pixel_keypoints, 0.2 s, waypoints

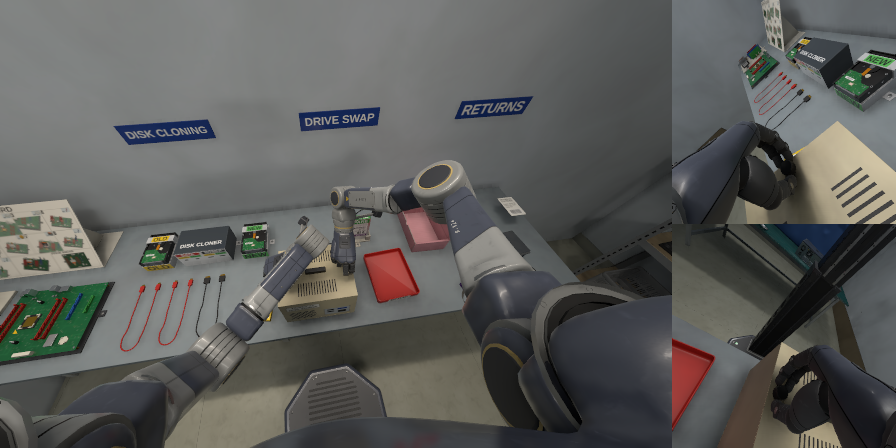R 39 138 756, 0 61 79, 1 79 -61, 18, tips 15 31 123, 23 66 125, 6 62 124, -10 43 56, -22 42 51. L -175 167 734, 0 62 79, 100 -5 4, 17, tips 15 -32 123, 24 -65 124, 6 -63 123, -10 -43 56, -22 -42 51. Base. Head -10 52. Camera 1677, 0 -61 -79

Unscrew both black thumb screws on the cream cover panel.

R512531501511550504510569496t500500500i500499500m500500500r500500500l500500500 L438547501453575498439574504t500502501i500500500m500501500r501501500l500500500 B500500500 E504498
